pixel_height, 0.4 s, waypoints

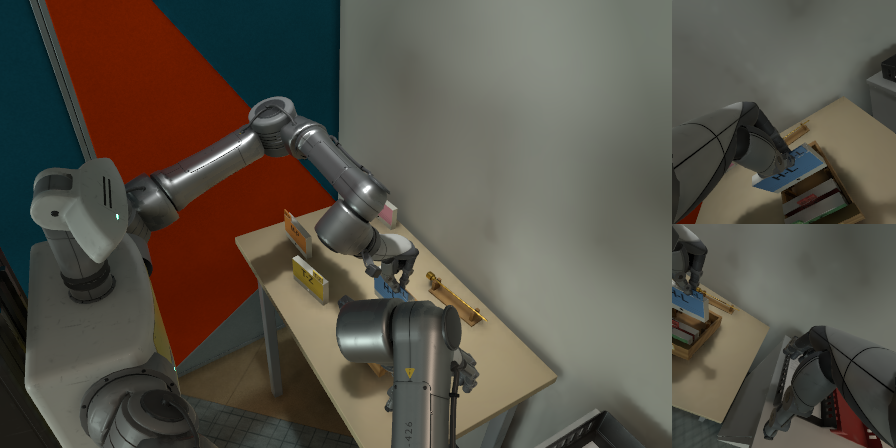R 142 705 469, 0 100 0, 92 0 39, 104, tips 9 -10 133, 25 112 135, 7 113 135, -11 113 131. L 137 771 752, 12 99 2, -84 11 -54, 0, tips 17 -43 134, 18 -55 136, 7 -48 68, -11 -47 60. Base. Camera 995, 0 63 78, 100 -1 0

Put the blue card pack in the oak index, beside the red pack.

R423385289500500500500 L395301166497496503500t504467484i506532482m500500500r500501500 B500500500
